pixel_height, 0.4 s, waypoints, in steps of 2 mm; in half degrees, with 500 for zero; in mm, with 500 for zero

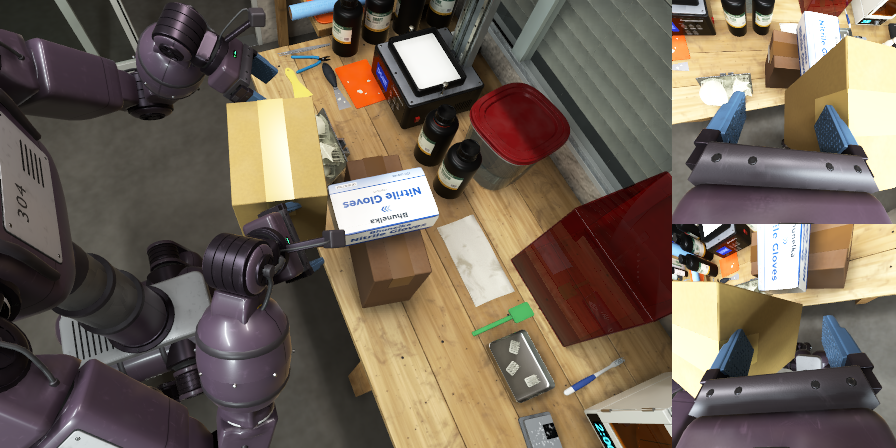R -28 650 264, 40 75 52, 40 37 -84, 86. L -100 645 556, 74 67 -8, 3 -14 -99, 86. Camera 1898, 4 91 41, 100 -5 0

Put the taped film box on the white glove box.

R320232654500503500507 L295086658498507498508
